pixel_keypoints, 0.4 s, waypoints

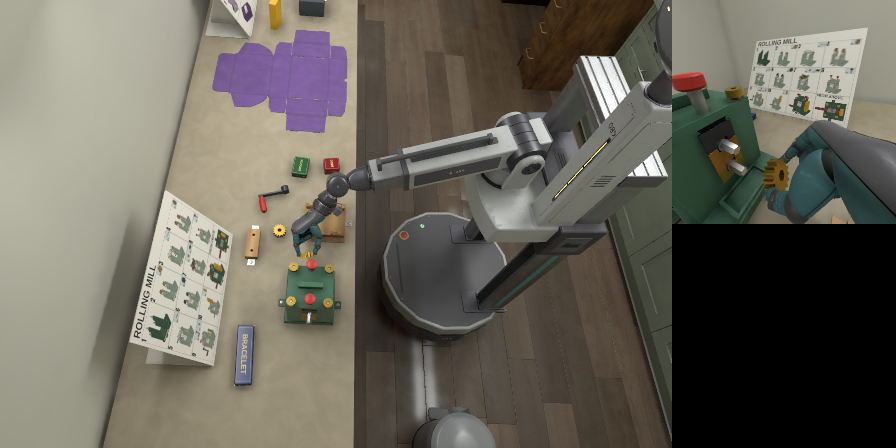R -92 86 1415, 5 93 37, -99 11 -13, 15, tips 15 22 122, 16 71 123, 7 33 70, -8 29 65, -17 31 57. Base. Camera 1370, 6 -47 -88

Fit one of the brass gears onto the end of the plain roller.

R474490517477548492471548494t502523493i503477494m500500500r500500499l501500501 B500500500
